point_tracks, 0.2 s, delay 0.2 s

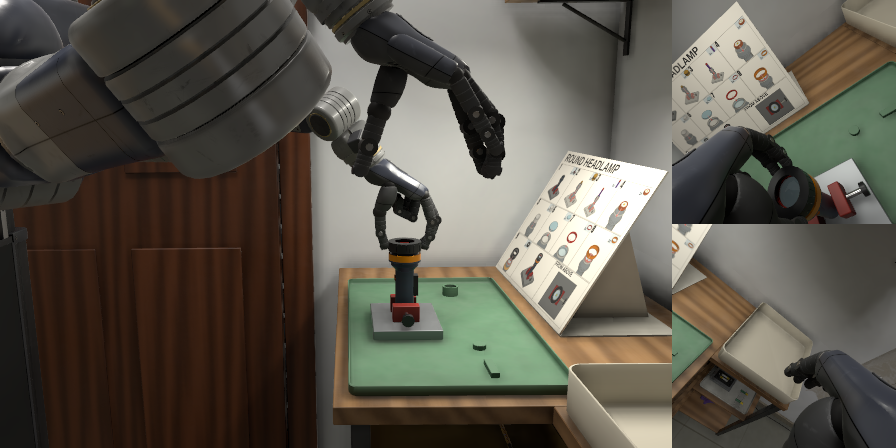R 83 -57 582, 1 98 19, 100 -1 -1, 96, tips 15 -12 123, 21 106 124, 4 106 125, -13 107 122, -28 104 102. L 113 28 1008, 1 98 19, -100 3 -7, 49, tips 15 -14 125, 24 -78 126, 6 -78 125, -10 -43 56, -22 -42 51. Base. Camera 372, -2 -98 -19
0: (424.3, 30.8, 0.559)
1: (361.2, 163.5, 0.583)
2: (483.9, 162.0, 0.581)
3: (0.015, -0.012, 0.123)
4: (0.021, 0.106, 0.124)
5: (0.004, 0.106, 0.125)
6: (-0.013, 0.107, 0.122)
7: (-0.028, 0.104, 0.102)
10: (404.4, 166.8, 0.986)
11: (382.9, 240.5, 1.006)
12: (424.7, 239.2, 1.011)
13: (0.015, -0.014, 0.125)
14: (0.024, -0.078, 0.126)
15: (0.006, -0.078, 0.125)
16: (-0.010, -0.043, 0.056)
17: (-0.022, -0.042, 0.051)
base: (0.000, 0.000, 0.000)

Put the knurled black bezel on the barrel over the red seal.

0: (424.5, 30.9, 0.559)
1: (361.5, 163.8, 0.582)
2: (484.3, 162.1, 0.581)
10: (404.4, 161.7, 0.984)
11: (379.2, 234.8, 1.011)
12: (429.1, 235.0, 1.004)
13: (0.015, -0.009, 0.125)
14: (0.024, -0.085, 0.126)
15: (0.006, -0.085, 0.125)
16: (-0.010, -0.042, 0.059)
17: (-0.022, -0.040, 0.054)
